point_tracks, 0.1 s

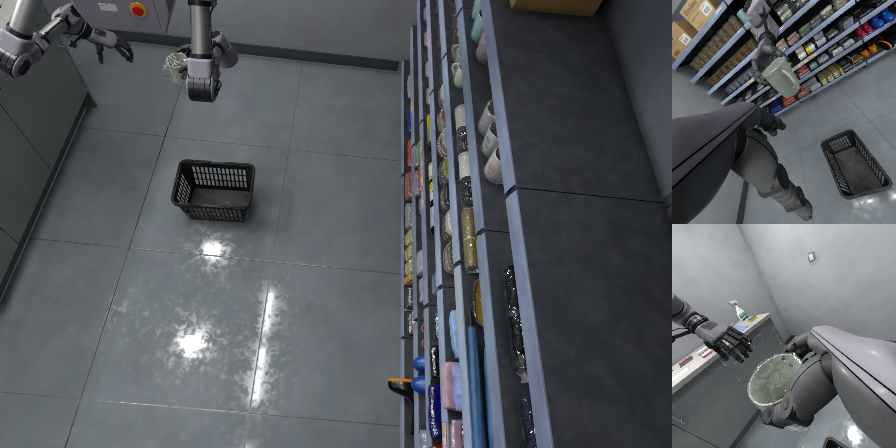R -628 -649 1879, -86 45 23, -32 -84 44, 72, tips 15 4 125, 25 92 125, 5 91 125, -14 85 122, -36 86 109. L -893 -666 1898, 0 47 88, -99 14 -7, 96, tips 15 12 123, 26 -105 124, 5 -106 125, -16 -106 122, -40 -102 103. Base. Camera 2431, 8 -48 -87
0: (202.3, 45.3, 1.851)
1: (180.6, 69.5, 1.858)
2: (176.6, 53.7, 1.899)
3: (0.015, 0.004, 0.125)
4: (0.025, 0.092, 0.125)
5: (0.005, 0.091, 0.125)
6: (-0.014, 0.085, 0.122)
7: (-0.036, 0.086, 0.109)
10: (101.8, 34.5, 1.792)
11: (100.3, 60.5, 1.894)
12: (129.5, 57.3, 1.902)
13: (0.015, 0.012, 0.123)
14: (0.026, -0.105, 0.124)
15: (0.005, -0.106, 0.125)
16: (-0.016, -0.106, 0.122)
17: (-0.040, -0.102, 0.103)
base: (0.000, 0.000, 0.000)

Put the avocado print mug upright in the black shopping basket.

0: (203.1, 49.3, 1.868)
1: (181.3, 72.0, 1.879)
2: (177.9, 58.8, 1.913)
3: (0.017, 0.037, 0.121)
4: (0.024, 0.073, 0.125)
5: (0.005, 0.081, 0.124)
6: (-0.014, 0.082, 0.122)
7: (-0.036, 0.085, 0.109)
10: (103.7, 38.8, 1.809)
11: (102.0, 64.3, 1.911)
12: (131.0, 61.2, 1.919)
